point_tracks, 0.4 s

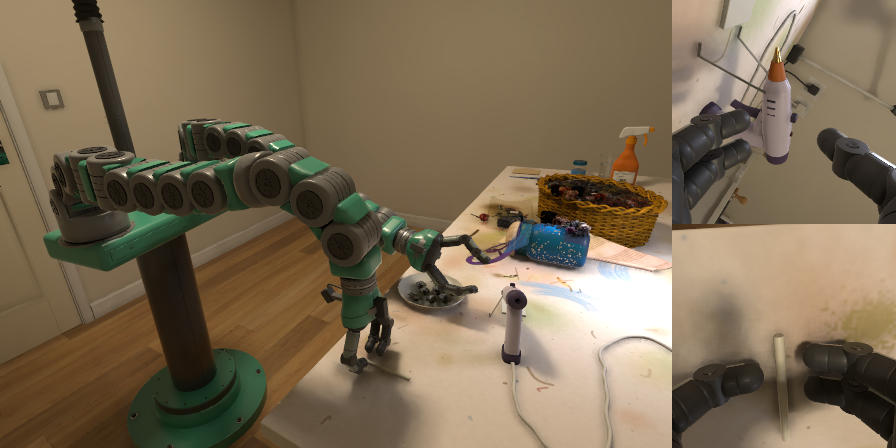R 59 241 670, 14 93 33, 56 -35 75, 24, tips 0 -21 129, 12 19 131, -12 20 131. L 277 98 749, 74 37 -56, 38 -92 -10, 46, tips 0 32 145, 12 -31 146, -12 -31 146. Camera 1236, -6 -92 -38
0: (360.4, 300.3, 0.630)
1: (362.1, 366.7, 0.653)
2: (374.4, 351.3, 0.686)
3: (0.000, -0.021, 0.129)
4: (0.012, 0.019, 0.131)
5: (-0.012, 0.020, 0.131)
10: (421.8, 248.1, 0.817)
11: (481.3, 257.3, 0.746)
12: (467.5, 287.5, 0.753)
13: (0.000, 0.032, 0.145)
14: (0.012, -0.031, 0.146)
15: (-0.012, -0.031, 0.146)

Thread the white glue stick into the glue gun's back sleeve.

0: (360.7, 305.5, 0.634)
1: (362.4, 371.3, 0.657)
2: (374.5, 356.0, 0.690)
4: (0.012, 0.020, 0.131)
10: (422.0, 248.2, 0.816)
11: (481.6, 257.4, 0.745)
12: (467.8, 287.7, 0.752)
14: (0.012, -0.031, 0.147)
15: (-0.012, -0.031, 0.147)
